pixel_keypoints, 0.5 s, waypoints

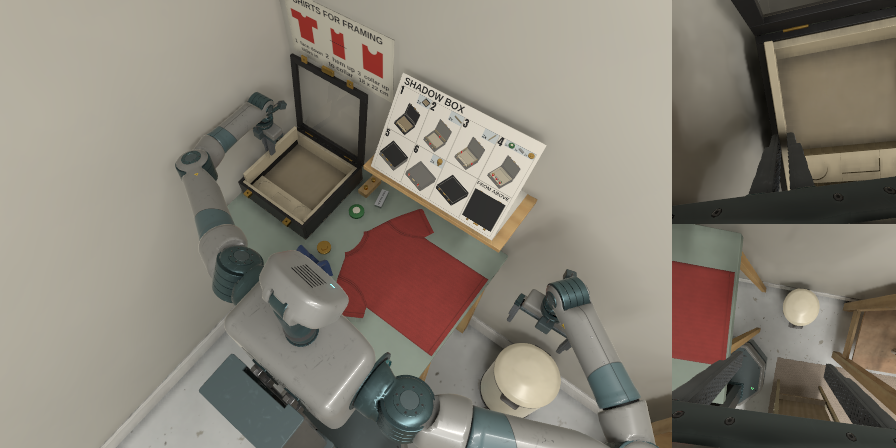R 522 283 1271, 9 50 86, 78 51 -37, 128. L -249 -280 1840, 1 43 90, 76 58 -28, 11. Base. Camera 1565, -9 -49 -87

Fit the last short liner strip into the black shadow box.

R710637500672635500724685500 L431363505436393506432388504 B500500500
